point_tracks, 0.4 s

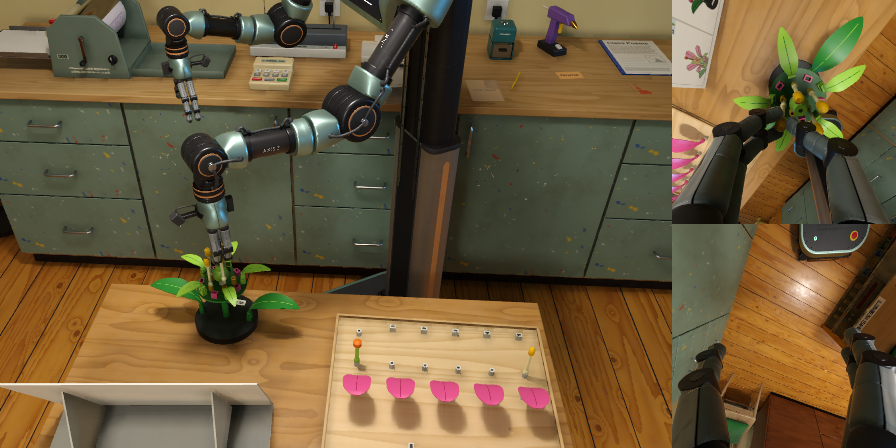R -419 -333 1810, 0 78 62, 44 56 -70, 126, tips 0 -75 146, 12 74 147, -12 74 147. L -241 61 1343, 2 80 61, -41 -55 73, 1, tips 0 10 145, 12 -9 147, -12 -8 147. Base. Camera 1111, 0 -78 -62
0: (178.4, 63.5, 1.735)
1: (177.7, 92.8, 1.861)
2: (192.3, 115.3, 1.759)
3: (0.000, -0.075, 0.146)
4: (0.012, 0.074, 0.147)
5: (-0.012, 0.074, 0.147)
10: (210.9, 205.6, 1.270)
11: (217.1, 249.7, 1.351)
12: (220.0, 255.6, 1.335)
13: (0.000, 0.010, 0.145)
14: (0.012, -0.009, 0.147)
15: (-0.012, -0.008, 0.147)
base: (0.000, 0.000, 0.000)

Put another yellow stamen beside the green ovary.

0: (178.1, 63.6, 1.735)
1: (177.5, 92.8, 1.861)
2: (192.1, 115.4, 1.759)
10: (210.6, 205.7, 1.271)
11: (216.9, 250.0, 1.351)
12: (219.6, 255.6, 1.337)
13: (0.000, 0.006, 0.144)
14: (0.012, -0.005, 0.145)
15: (-0.012, -0.006, 0.146)
